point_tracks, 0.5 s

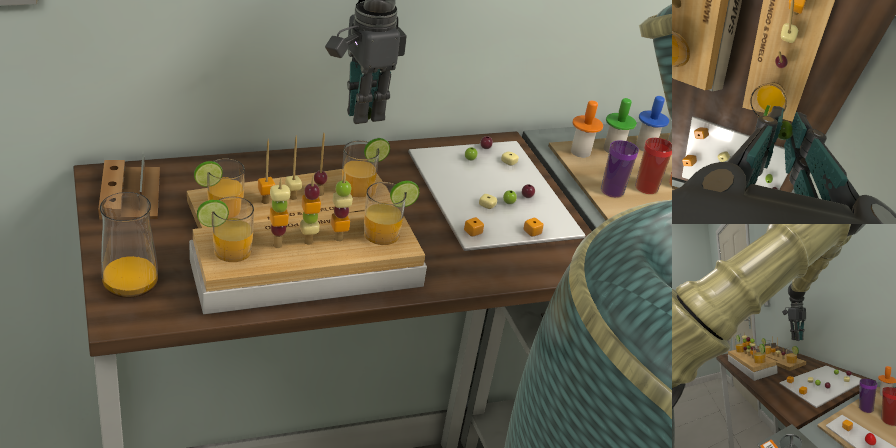R 49 -186 1608, -7 80 59, -34 -58 74, 15. Base. Camera 955, 7 -80 -59
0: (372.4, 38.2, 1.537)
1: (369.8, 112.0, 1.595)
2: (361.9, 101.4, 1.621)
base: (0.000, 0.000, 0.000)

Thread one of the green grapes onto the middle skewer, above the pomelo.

0: (314.0, 37.8, 1.475)
1: (312.5, 113.8, 1.535)
2: (306.4, 104.5, 1.557)
